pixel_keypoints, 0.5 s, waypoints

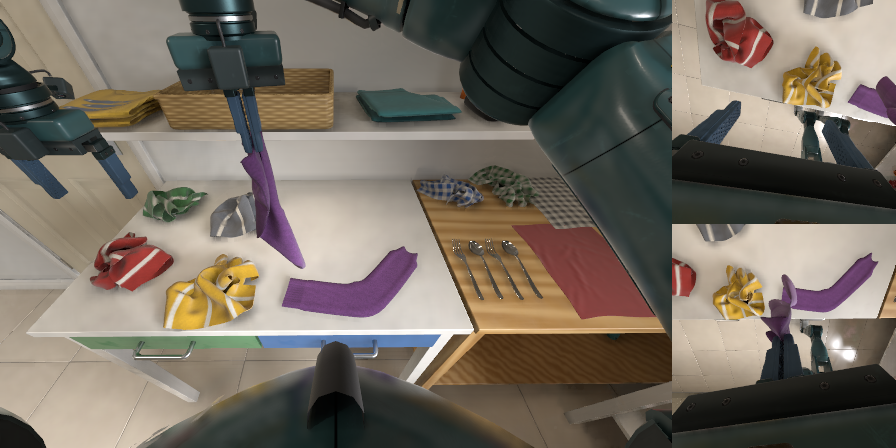R -118 -117 338, 0 73 68, 97 -16 16, 3. L -406 -57 397, 0 73 68, 100 0 0, 110. Base. Head 0 43. Camera 1367, 0 -73 -68

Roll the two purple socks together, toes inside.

R350250458379408470393406463 L194336500 B500500500 E501499
